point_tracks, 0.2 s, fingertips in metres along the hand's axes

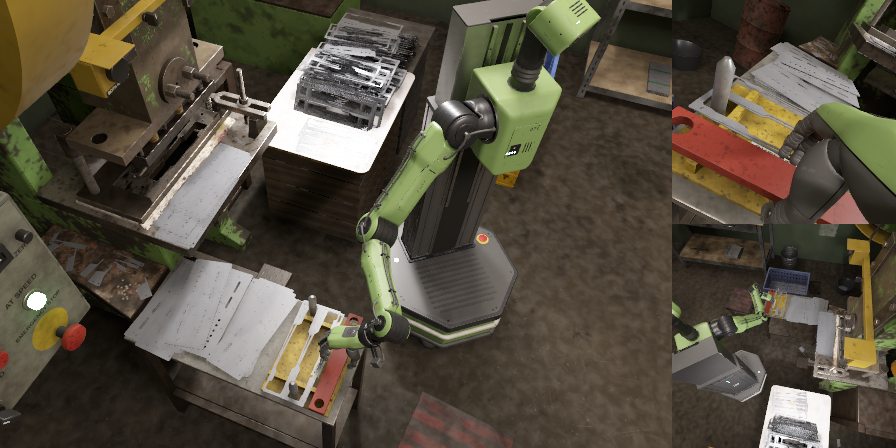R 6 355 1390, -11 71 70, -93 -33 19, 52, tips 15 13 124, 21 80 125, 4 80 125, -13 80 122. Base. Camera 1978, 1 -61 -79
0: (342.7, 333.1, 1.307)
1: (350.1, 364.2, 1.384)
2: (324.5, 353.9, 1.397)
3 thumb: (0.015, 0.013, 0.124)
4 index: (0.021, 0.080, 0.125)
5 middle: (0.004, 0.080, 0.125)
6 ring: (-0.013, 0.080, 0.122)
base: (0.000, 0.000, 0.000)

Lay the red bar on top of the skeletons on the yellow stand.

0: (342.4, 334.0, 1.311)
1: (349.9, 364.9, 1.388)
2: (324.4, 354.7, 1.402)
4 index: (0.021, 0.081, 0.125)
6 ring: (-0.013, 0.081, 0.122)
